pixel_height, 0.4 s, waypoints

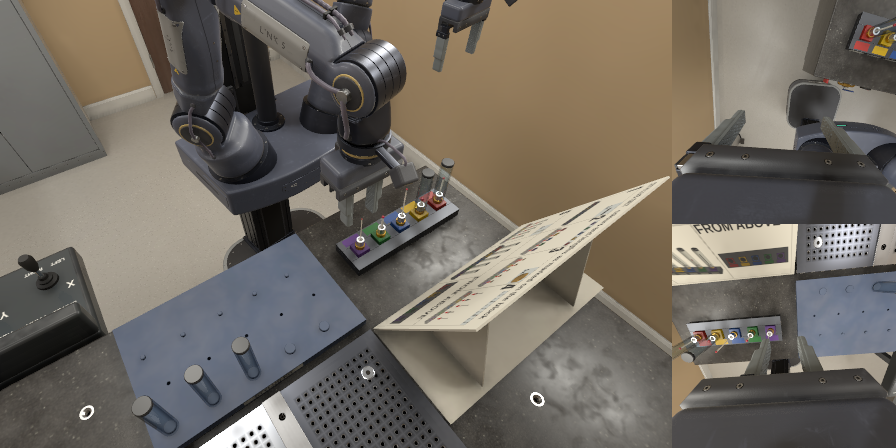R 35 455 411, 0 100 0, -82 0 -58, 39. L 264 426 848, 0 100 0, -74 0 -67, 110. Base. Camera 664, 0 77 64, 100 0 0

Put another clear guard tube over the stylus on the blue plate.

R292273192500500500500 L454055239500500500500 B500500500
